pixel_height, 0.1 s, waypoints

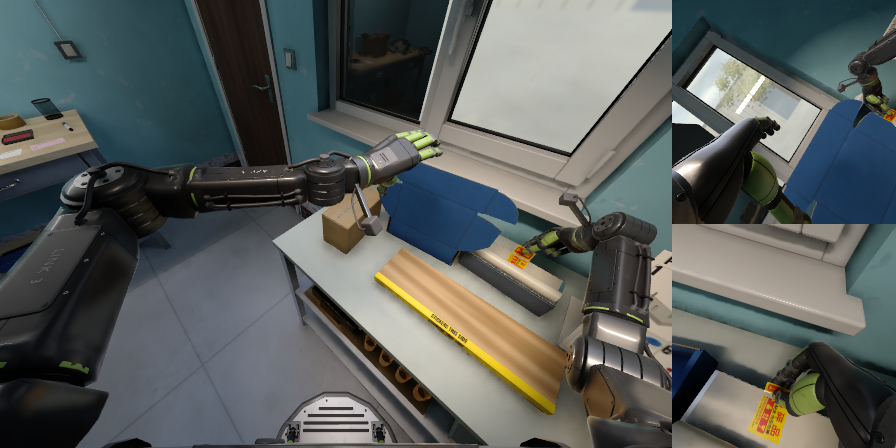R 572 537 412, -42 90 14, 73 25 63, 1, tips 15 35 124, 24 51 126, 6 51 126, -10 40 66, -22 39 60. L 160 277 424, 49 64 59, -72 68 -13, 96, tips 15 23 117, 21 -117 118, 4 -117 119, -13 -118 115, -28 -115 95. Base. Head 0 46. Camera 632, 0 72 70, 100 0 0

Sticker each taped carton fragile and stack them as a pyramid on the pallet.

R526249094499500500499t500504500i500499500m500500500r500500500l500500500 L408172355t500500500i500500500m500500500r500500500l500500500 B500500500
